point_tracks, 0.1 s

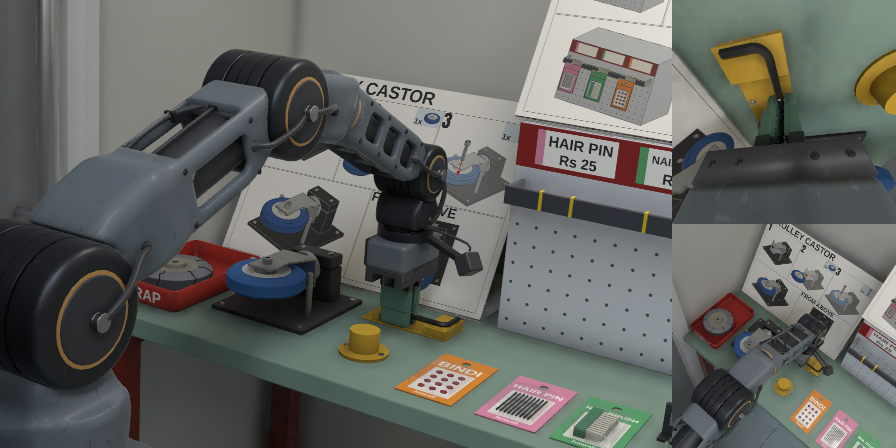R 79 113 1417, -6 96 29, -54 21 -82, 6. Camera 1342, 6 -96 -28
0: (405.2, 221.7, 1.383)
1: (402.6, 309.4, 1.428)
2: (392.6, 315.1, 1.407)

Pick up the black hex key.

0: (406.0, 211.6, 1.379)
1: (402.3, 300.6, 1.422)
2: (394.6, 304.9, 1.406)
